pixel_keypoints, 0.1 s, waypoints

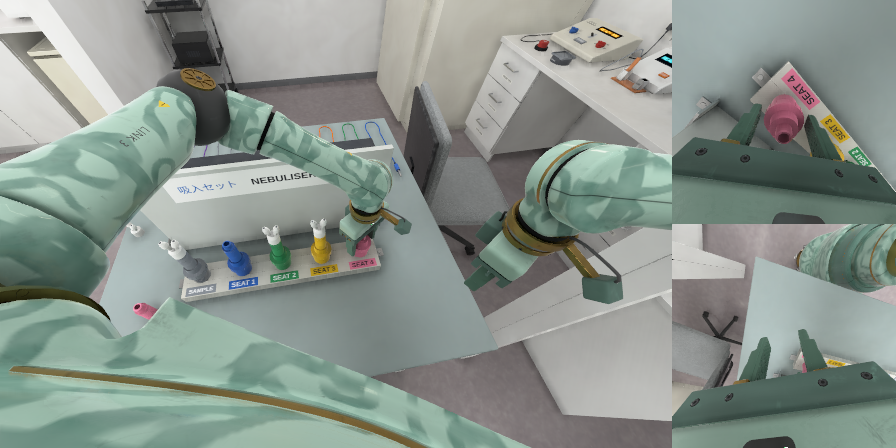R 240 81 414, 0 57 82, -77 53 -37, 40. L 63 45 630, 1 58 82, -72 57 -40, 61. Base. Head 20 55. Camera 616, 0 -57 -82

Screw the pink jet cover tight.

R688513502 L528482500516536507532515494 B500500500 E498500
